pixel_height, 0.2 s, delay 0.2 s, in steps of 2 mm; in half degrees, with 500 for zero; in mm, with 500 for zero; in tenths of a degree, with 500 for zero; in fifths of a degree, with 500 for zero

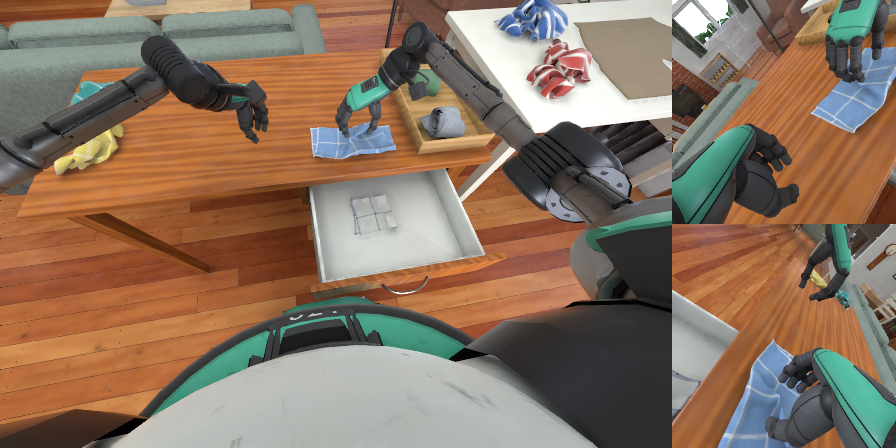R 69 440 481, 0 100 0, -100 0 -7, 46, tips 15 16 124, 21 77 125, 4 78 125, -12 78 122, -28 80 109. L -175 391 420, 0 100 0, -25 0 -97, 24, tips 15 -27 124, 21 -67 125, 4 -66 125, -13 -67 121, -28 -68 109. Base. Head -10 58. Camera 1274, 2 91 42, 100 -2 0

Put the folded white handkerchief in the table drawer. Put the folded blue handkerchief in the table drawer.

R355131415500497500500t500500500i500500500m500500500r500500500l500500500 L255131441500500500500t500500500i500500500m500499500r500500501l499501501 B500500500
